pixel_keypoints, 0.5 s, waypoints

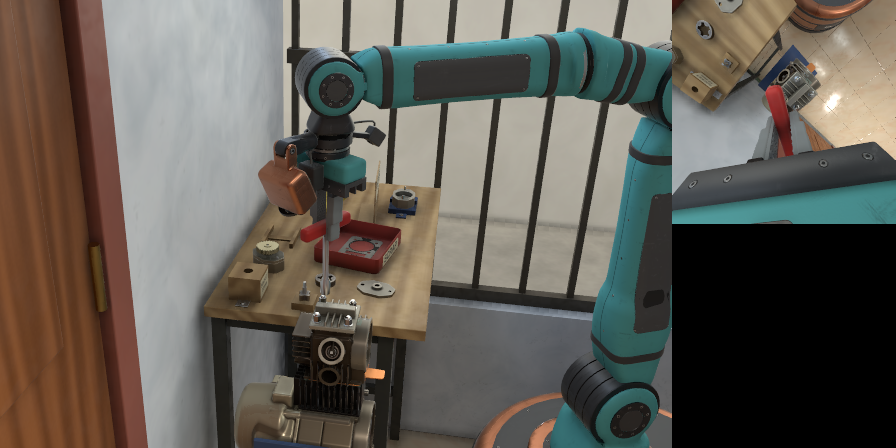R -15 8 1116, -3 90 43, 74 30 -60, 18. Base. Camera 712, 3 -91 -42

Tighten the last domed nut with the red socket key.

R491394504483509490494505518 B500500500
